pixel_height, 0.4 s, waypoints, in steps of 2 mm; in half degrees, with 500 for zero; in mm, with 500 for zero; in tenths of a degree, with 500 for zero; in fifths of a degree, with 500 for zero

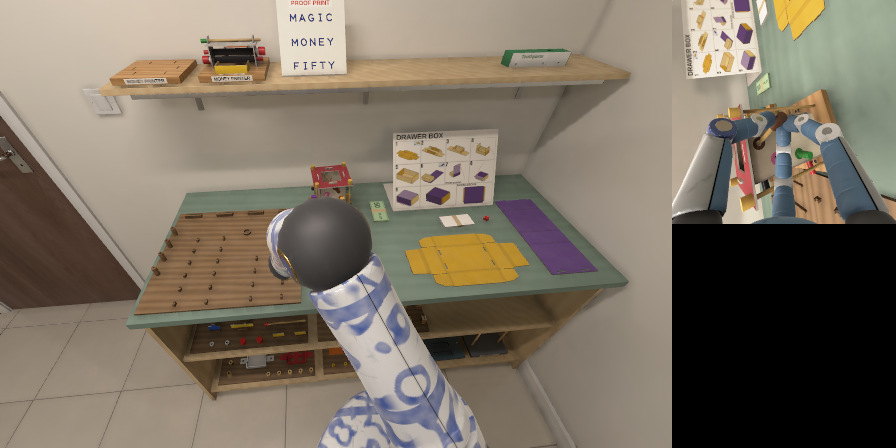R 20 611 554, 49 55 67, -52 81 -28, 5, tips 0 -19 146, 6 3 145, -5 2 145. Base. Head -2 43. Camera 1563, 0 68 73, 100 0 0

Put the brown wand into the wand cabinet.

R340243477500500500498t500511495i485492490m514493491 B500499500 E500500
